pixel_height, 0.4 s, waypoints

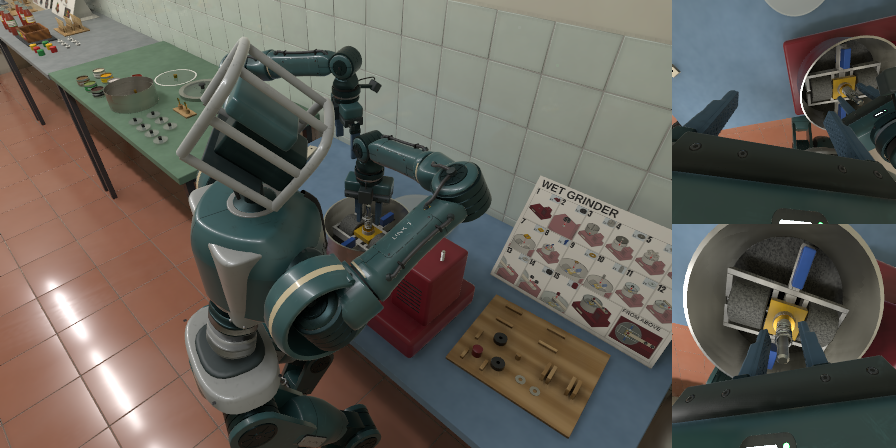R 56 732 883, -1 100 0, 96 1 -29, 36. L 7 599 1031, -1 100 0, 31 0 -95, 110. Base. Camera 952, -2 65 76, 100 4 0

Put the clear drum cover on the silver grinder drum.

R367207252500499500500 L363153306500502500462 B500500500
